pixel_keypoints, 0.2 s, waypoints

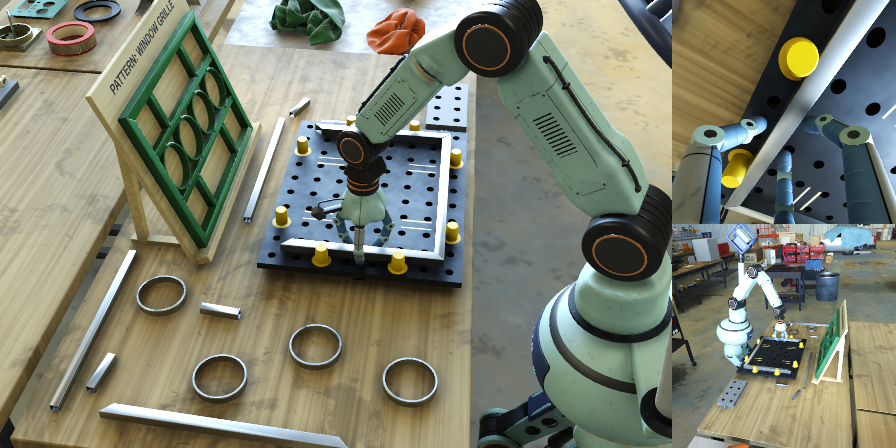R 51 46 1514, 1 77 64, 14 -64 76, 46, tips 0 -31 146, 27 16 147, -27 16 147. Base. Camera 1098, -1 -75 -67

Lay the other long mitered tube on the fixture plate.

R525455494523542496526512493t500500500i500500500m500500500
